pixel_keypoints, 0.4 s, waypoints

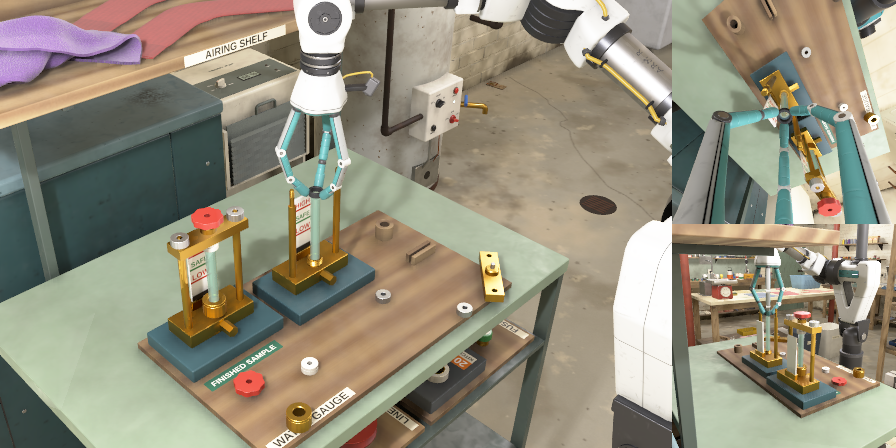R -32 -57 1292, -5 83 55, -26 52 -81, 19, tips 0 -16 199, 15 8 199, -13 8 199. Base. Camera 889, 2 -83 -56

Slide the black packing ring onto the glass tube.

R481354506481449501476461510t500509497i486494495m512492495
